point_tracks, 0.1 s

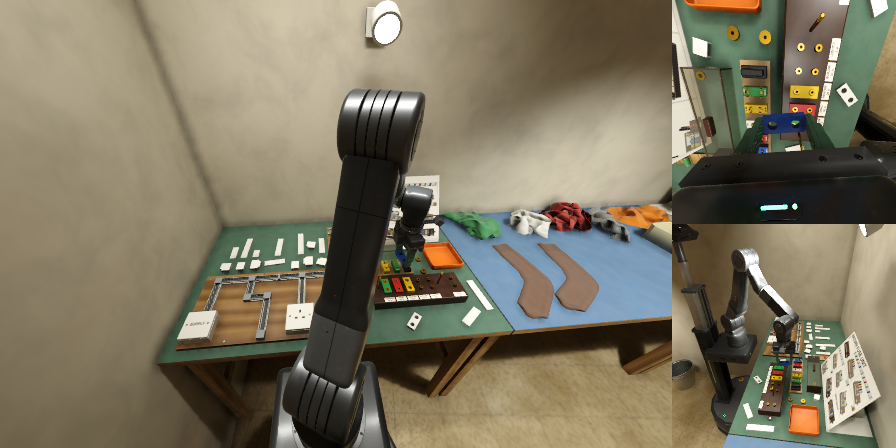R 228 112 769, 0 79 61, 22 60 -77, 57. Base. Camera 704, 0 -79 -61
0: (409.2, 228.5, 0.695)
1: (397.1, 248.0, 0.798)
2: (407.3, 264.2, 0.739)
base: (0.000, 0.000, 0.000)

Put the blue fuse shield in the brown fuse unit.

0: (425.2, 236.9, 0.689)
1: (412.3, 256.2, 0.790)
2: (421.0, 272.0, 0.734)
